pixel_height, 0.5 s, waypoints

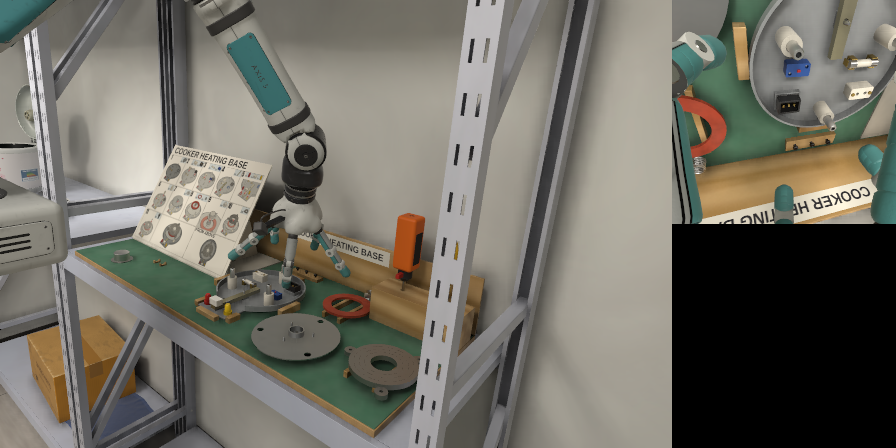R -71 327 858, -10 95 30, 2 -29 96, 129, tips 0 -73 147, 113 -36 129, 43 59 147, -43 59 147, -113 -37 129. Base. Camera 451, 2 28 96, 100 -6 0

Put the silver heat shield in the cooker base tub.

R296302082473476486466t500512500i499500500m487483500r511484500l500500500 B500500500
